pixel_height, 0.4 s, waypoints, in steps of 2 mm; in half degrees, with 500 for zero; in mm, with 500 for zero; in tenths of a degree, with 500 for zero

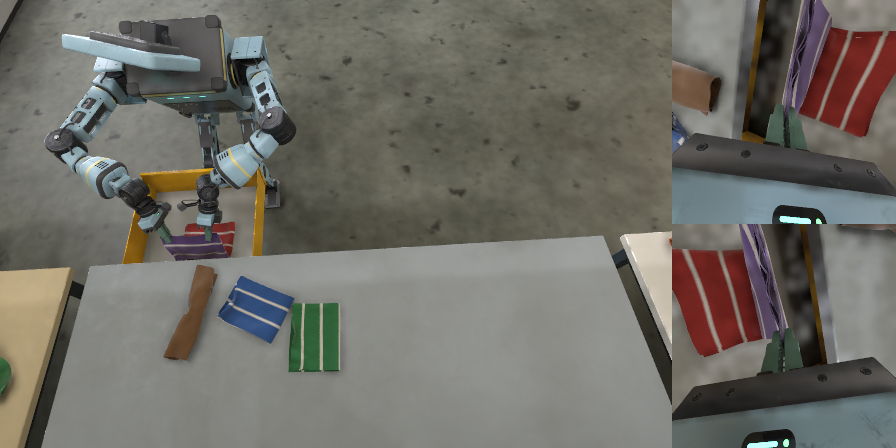R -669 1198 556, 25 87 -43, 2 -45 -89, 4. L -522 1199 561, -22 87 -45, -3 45 89, 4. Base. Camera 2000, -4 89 45, 100 5 0

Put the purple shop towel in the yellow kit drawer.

R181229359484500501499 L217227360484500499499 B500500500
